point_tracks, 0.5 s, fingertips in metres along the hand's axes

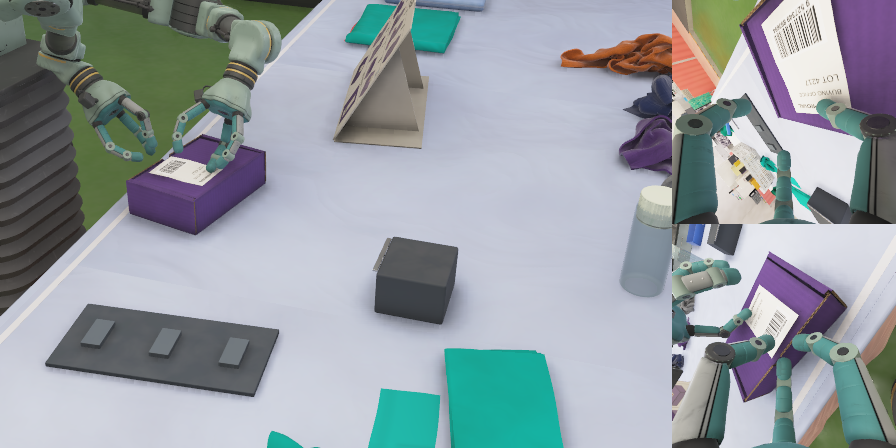R -358 -142 1704, 67 74 -1, -59 54 61, 24, tips 0 -20 146, 17 10 147, -17 10 146. L -237 -120 1638, -38 91 -17, 14 24 96, 79, tips 0 47 146, 41 -24 147, -41 -24 146. Base. Camera 1656, 3 -86 -51
0: (101.5, 99.8, 1.705)
1: (149.5, 140.4, 1.690)
2: (138.9, 154.0, 1.717)
3 thumb: (0.000, -0.020, 0.146)
4 index: (0.017, 0.010, 0.147)
5 middle: (-0.017, 0.010, 0.146)
10: (229.8, 97.4, 1.658)
11: (211.0, 164.7, 1.685)
12: (195.4, 147.8, 1.590)
13 thumb: (0.000, 0.047, 0.146)
14 index: (0.041, -0.024, 0.147)
15 middle: (-0.041, -0.024, 0.146)
base: (0.000, 0.000, 0.000)

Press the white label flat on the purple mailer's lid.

0: (87.6, 99.3, 1.609)
1: (134.9, 152.3, 1.602)
2: (122.8, 156.7, 1.678)
3 thumb: (0.000, -0.041, 0.146)
4 index: (0.035, 0.021, 0.147)
5 middle: (-0.035, 0.020, 0.146)
10: (230.5, 99.6, 1.661)
11: (212.3, 167.5, 1.693)
12: (195.5, 149.4, 1.589)
13 thumb: (0.000, 0.060, 0.146)
15 middle: (-0.041, -0.024, 0.147)
